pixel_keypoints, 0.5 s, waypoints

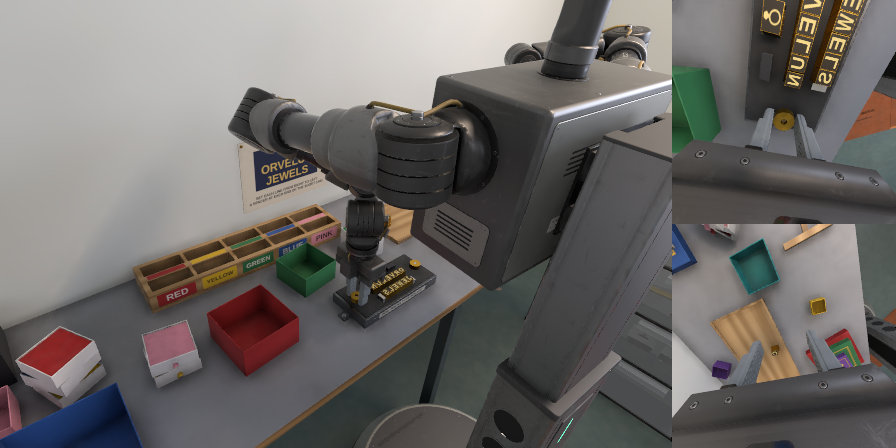R 483 -199 1260, -5 83 56, 50 50 -71, 60. L 48 161 943, -5 83 55, 63 45 -63, 29. Base. Camera 703, 4 -83 -55

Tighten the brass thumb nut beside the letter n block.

R667345500 L524541500524612501516596499 B500500500
